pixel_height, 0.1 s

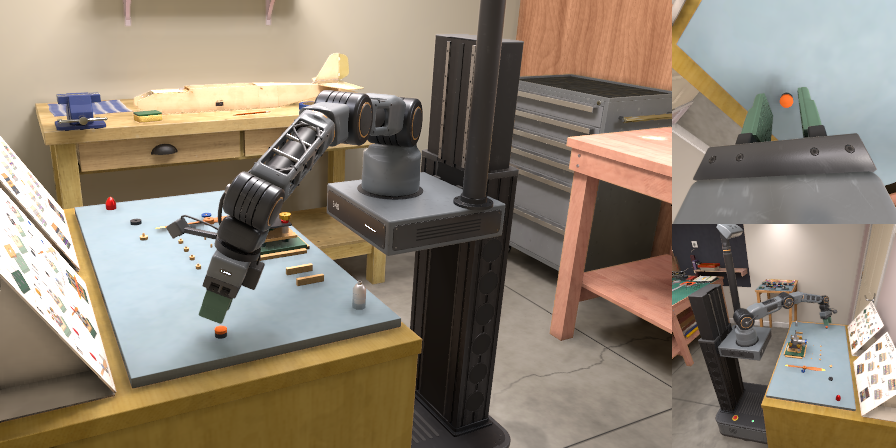R -179 479 921, -34 94 3, 8 0 100, 34. Base. Camera 550, 1 34 94, 100 -2 0

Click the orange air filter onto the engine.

R215306068500500500500 B500500500
